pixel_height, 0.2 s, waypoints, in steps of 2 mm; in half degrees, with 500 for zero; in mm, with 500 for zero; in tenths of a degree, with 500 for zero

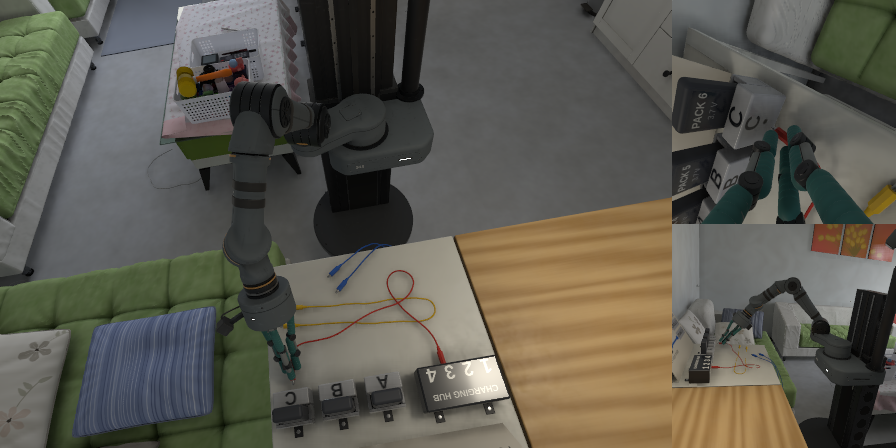R -166 783 108, 15 79 -60, -94 31 17, 14. Base. Camera 1582, -8 86 50, 100 9 0

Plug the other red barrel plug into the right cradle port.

R289372400499501500486 B500500500
